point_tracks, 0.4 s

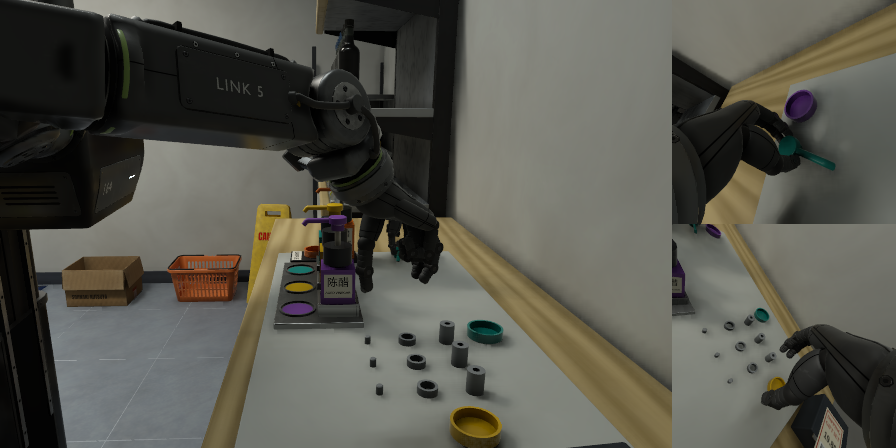R 66 58 530, 0 97 24, 88 -11 47, 59, tips 13 3 104, 20 75 105, 5 75 105, -8 33 55, -17 32 50. L 150 58 1124, -1 97 24, -72 16 -68, 24, tips 12 -20 104, 20 -56 106, 5 -56 105, -8 -34 54, -18 -33 48. Base. Camera 1217, 0 -97 -24
0: (397.6, 167.8, 0.501)
1: (363.9, 281.5, 0.511)
2: (422.2, 269.8, 0.548)
3: (0.013, 0.003, 0.104)
4: (0.020, 0.075, 0.105)
5: (0.005, 0.075, 0.105)
6: (-0.008, 0.033, 0.055)
7: (-0.017, 0.032, 0.050)
10: (400.5, 197.7, 1.095)
11: (392.6, 249.5, 1.109)
12: (404.2, 245.9, 1.138)
13: (0.012, -0.020, 0.104)
14: (0.020, -0.056, 0.106)
15: (0.005, -0.056, 0.105)
16: (-0.008, -0.034, 0.054)
17: (-0.018, -0.033, 0.048)
base: (0.000, 0.000, 0.000)

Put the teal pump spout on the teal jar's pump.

0: (397.6, 167.8, 0.501)
1: (363.7, 281.6, 0.511)
2: (422.4, 269.7, 0.548)
5: (0.005, 0.074, 0.105)
10: (397.7, 185.6, 1.084)
11: (391.6, 237.5, 1.102)
12: (399.9, 235.4, 1.121)
13: (0.014, -0.029, 0.103)
14: (0.019, -0.050, 0.104)
15: (0.005, -0.053, 0.104)
16: (-0.008, -0.034, 0.051)
17: (-0.018, -0.033, 0.046)
